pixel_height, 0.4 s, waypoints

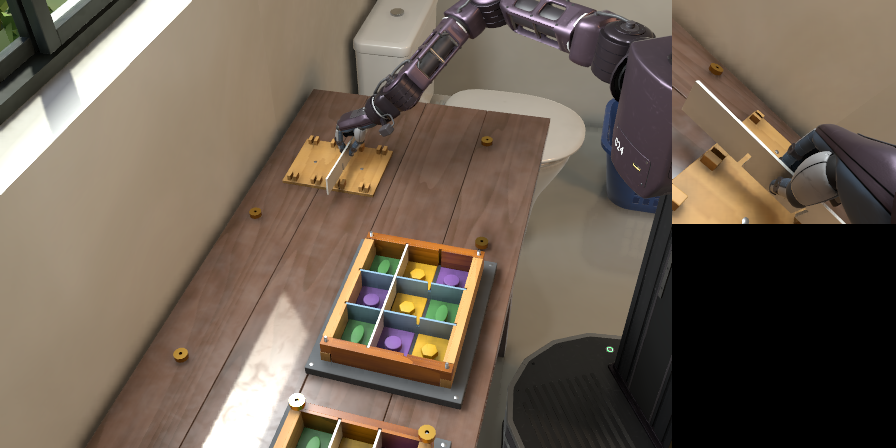R -44 1023 1367, -13 99 4, -94 -14 31, 0, tips 13 35 104, 19 45 105, 5 45 106, -9 34 49, -18 33 44. Base. Camera 1076, -5 67 74, 100 7 0

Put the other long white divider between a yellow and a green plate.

R346118137t506539473i497480489m498478485r500501499l500501499
